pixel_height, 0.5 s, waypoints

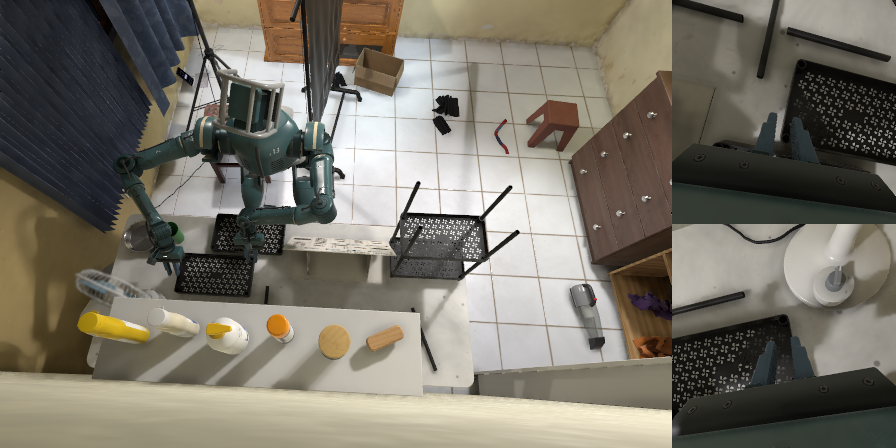R -626 1484 412, -1 86 -50, -100 1 4, 20. L -316 1483 467, -1 87 -50, -100 1 4, 20. Base. Camera 1582, 2 92 39, 100 -2 0

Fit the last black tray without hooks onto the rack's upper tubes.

R174277053501501501500 L250265053500500500500 B500500500
